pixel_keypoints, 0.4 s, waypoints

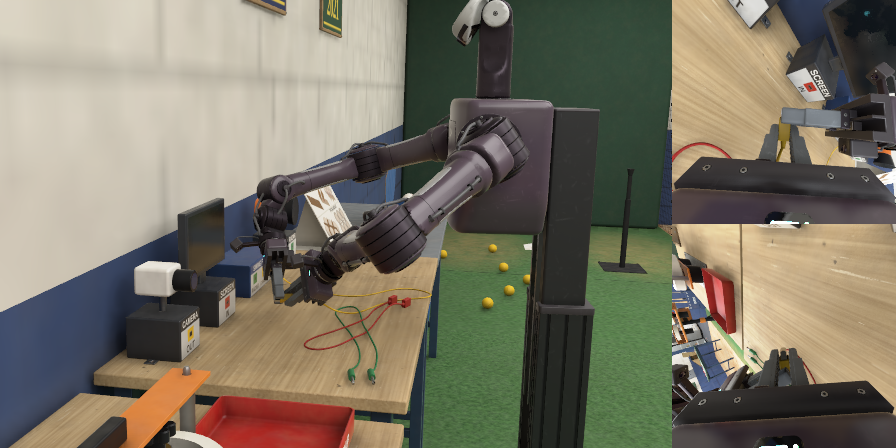R -129 163 1667, 14 82 -55, -16 57 81, 14. L -103 165 1666, -61 51 60, -14 -82 55, 15. Base. Camera 558, 2 -98 -18

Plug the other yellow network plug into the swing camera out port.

R437538501443596497442612505 L485570500453601498455613502 B500500500
